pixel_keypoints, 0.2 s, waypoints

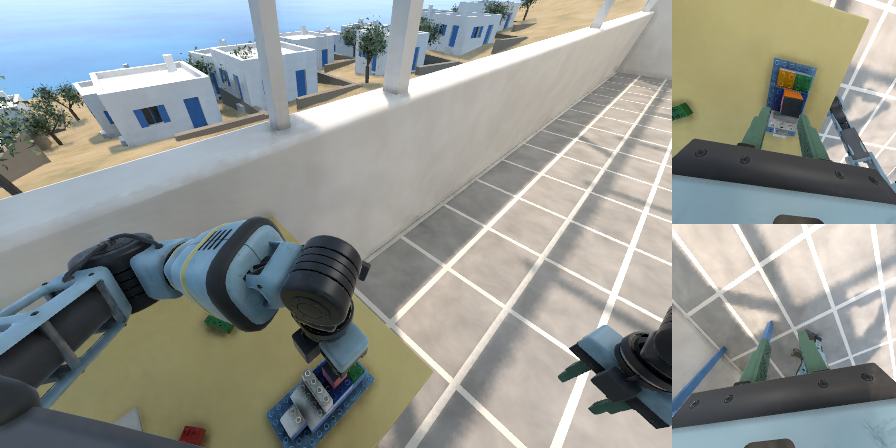R 413 279 421, 0 72 69, 43 62 -65, 39. L -12 208 406, 1 72 69, 66 52 -54, 40. Base. Head 10 44. Camera 576, 0 -72 -69

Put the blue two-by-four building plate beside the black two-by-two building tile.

R799714516723722513760777514 L489639503503711506481671499
